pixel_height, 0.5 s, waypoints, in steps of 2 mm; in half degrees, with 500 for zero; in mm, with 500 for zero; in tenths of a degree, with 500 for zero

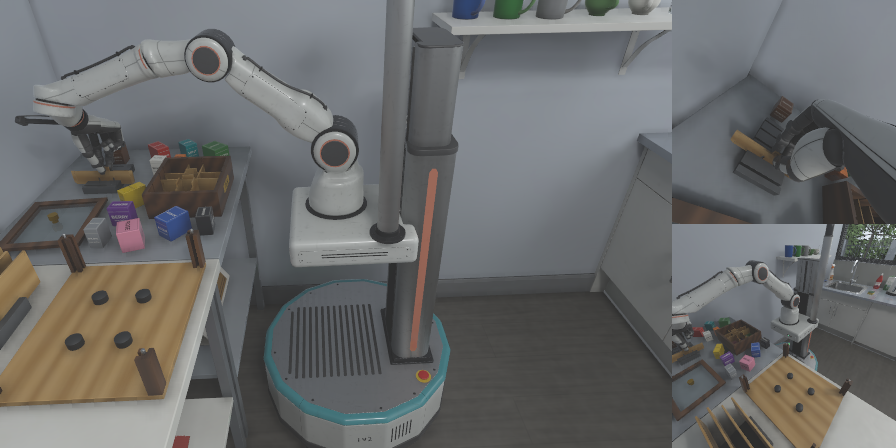R -713 590 1219, 0 100 7, -3 -7 100, 1, tips 22 54 177, 34 76 178, 9 76 178, -14 57 93, -31 55 84. Base. Camera 1441, -1 55 83, 100 1 0

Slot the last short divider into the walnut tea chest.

R097144460500489500499t503526490i498490495m499487494r500501492l502502494 B500500500
